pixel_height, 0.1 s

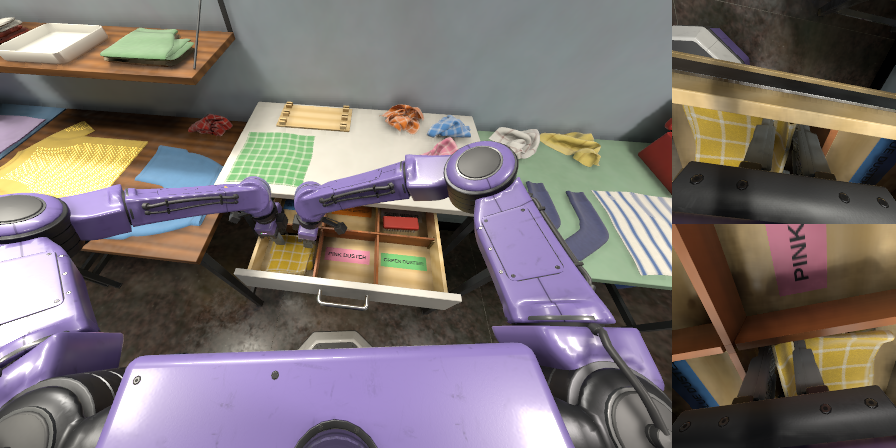R -85 630 330, -12 99 1, -12 0 -99, 24. L -175 629 341, 12 99 -2, 12 0 99, 24. Base. Camera 650, 0 85 53, 100 0 0

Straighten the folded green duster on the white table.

R308238025 L280235025500500500500 B500500500
